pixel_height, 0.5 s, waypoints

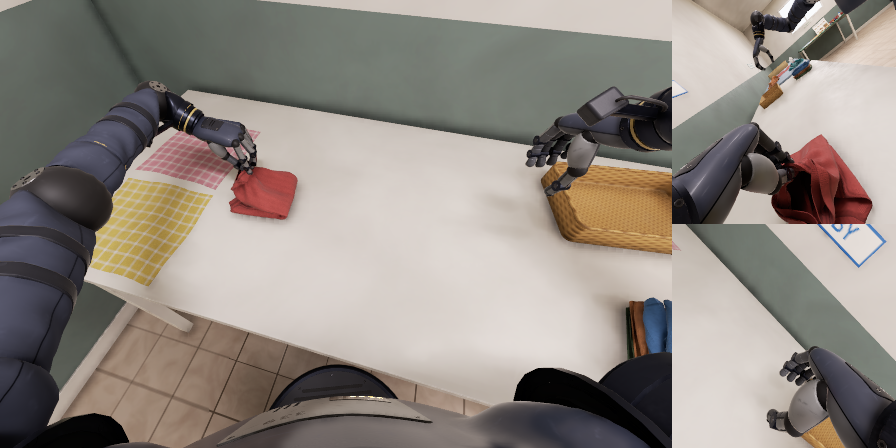R 344 316 323, 0 100 0, 4 0 100, 51, tips 15 14 124, 21 79 125, 4 79 125, -12 80 121, -28 82 109. L -218 458 488, 33 94 -6, -93 34 17, 0, tips 15 -38 125, 22 -52 126, 2 -49 126, -12 -47 122, -28 -49 110. Base. Head -5 55. Camera 559, 0 82 57, 100 0 0

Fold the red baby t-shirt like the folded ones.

R543173243500500500501i500500500m500500500l500500500 L246167100500500500500t504465483i497522489m503510494r500499500l500500500 B500500500 E500500
